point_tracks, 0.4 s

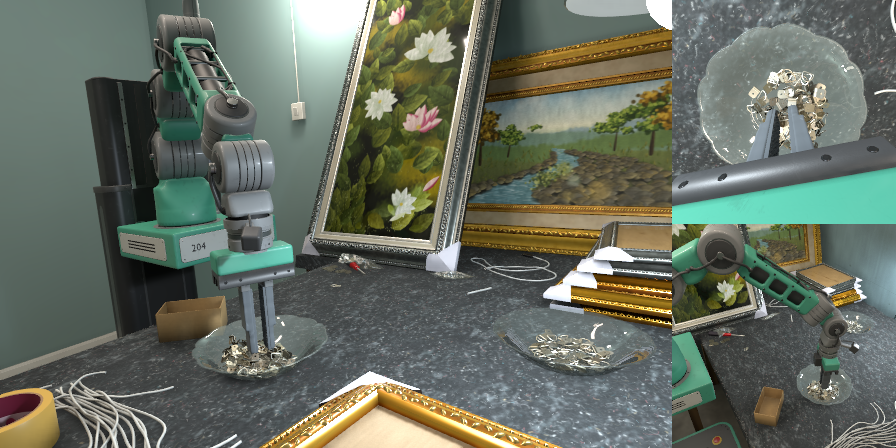R -113 176 642, 7 99 16, -89 13 -44, 14. Camera 304, -7 -99 -16
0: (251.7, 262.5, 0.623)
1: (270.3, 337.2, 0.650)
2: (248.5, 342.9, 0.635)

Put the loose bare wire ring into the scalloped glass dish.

0: (251.7, 263.3, 0.623)
1: (274.9, 336.8, 0.653)
2: (244.0, 344.8, 0.632)
